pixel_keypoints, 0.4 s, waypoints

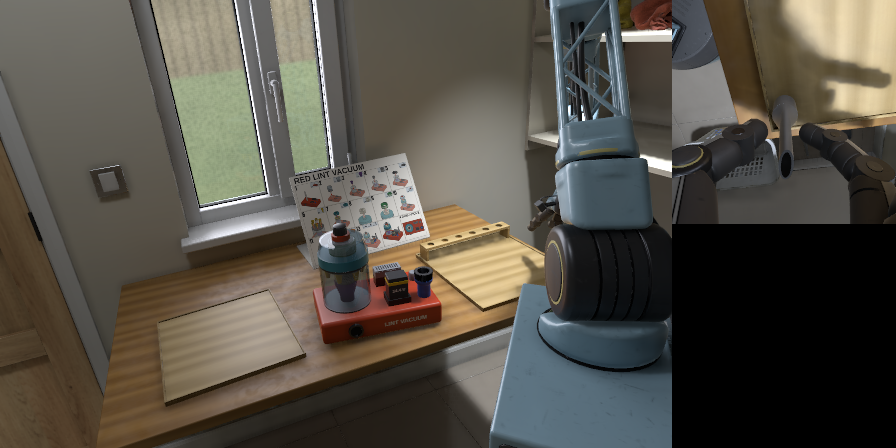R 612 64 1216, 11 91 40, -15 -38 91, 30, tips 0 -28 176, 30 125 157, 0 25 178, -30 125 157. Base. Camera 699, -10 -91 -40

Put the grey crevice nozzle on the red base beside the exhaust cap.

R733475502733542508724532497t500508500i500500500m500492500r500500500 B500500500
